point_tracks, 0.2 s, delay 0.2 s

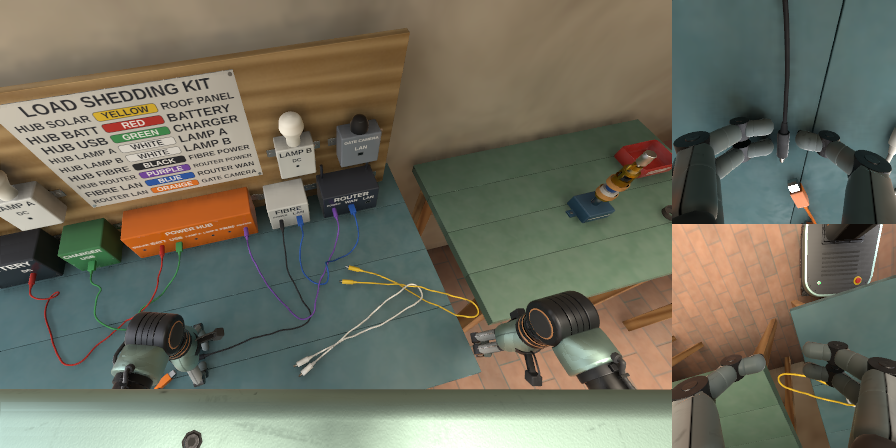R 342 264 704, 0 52 85, -100 0 0, 36, tips 0 -27 130, 12 26 131, -12 26 131. L -308 310 769, 0 52 85, 32 81 -49, 21, tips 0 20 129, 12 -18 130, -12 -18 130. Base. Head 0 58. Camera 817, 0 -52 -85
0: (523.6, 334.3, 0.601)
1: (509.5, 347.5, 0.704)
2: (483.1, 347.5, 0.704)
3: (0.000, -0.027, 0.130)
4: (0.012, 0.026, 0.131)
5: (-0.012, 0.026, 0.131)
10: (181.7, 345.9, 0.667)
11: (203.3, 365.5, 0.759)
12: (201.1, 347.8, 0.779)
13: (0.000, 0.020, 0.129)
14: (0.012, -0.018, 0.130)
15: (-0.012, -0.018, 0.130)
base: (0.000, 0.000, 0.000)
head: (0.001, 1.020)

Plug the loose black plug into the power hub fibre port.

0: (523.5, 334.2, 0.601)
1: (509.4, 347.5, 0.704)
2: (483.0, 347.5, 0.704)
3: (0.000, -0.028, 0.131)
4: (0.012, 0.027, 0.131)
10: (182.3, 346.2, 0.669)
11: (203.6, 363.9, 0.763)
12: (201.8, 349.5, 0.780)
13: (0.000, 0.015, 0.130)
14: (0.012, -0.014, 0.131)
15: (-0.012, -0.014, 0.131)
head: (-0.001, 1.018)
